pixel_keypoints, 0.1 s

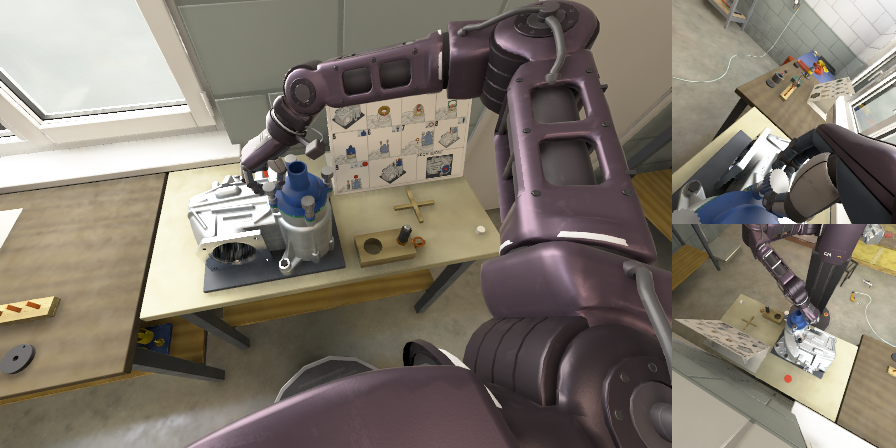R -129 -72 511, 0 55 84, -98 16 -11, 20, tips 13 21 105, 20 54 106, 5 54 106, -8 34 56, -18 33 50. Base. Head -20 57. Camera 1349, 0 -55 -84

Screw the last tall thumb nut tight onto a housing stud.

R415366501438443497426443505t503531487i497487494m499488493r500500497l500500498 B500500500
